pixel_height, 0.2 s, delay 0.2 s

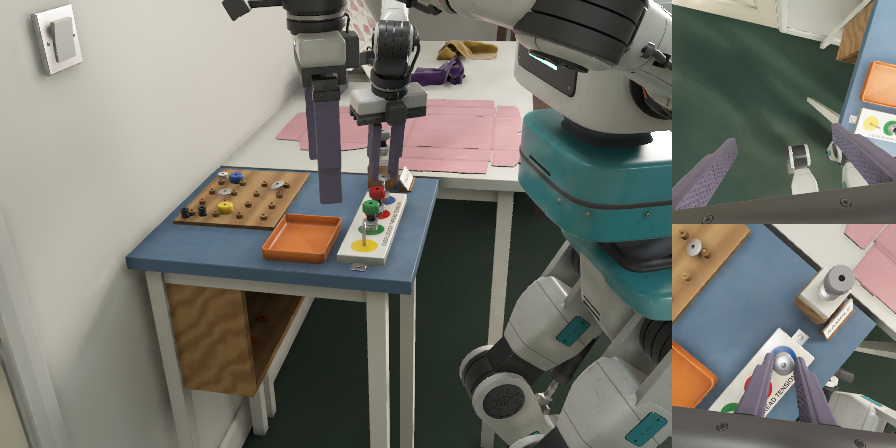R 68 485 1185, -6 98 19, 95 0 32, 28. L -27 303 754, 0 100 0, -12 0 99, 128. Base. Camera 561, -2 45 89, 100 4 0

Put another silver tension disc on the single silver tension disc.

R382180056500500500492 L323168258 B500500500
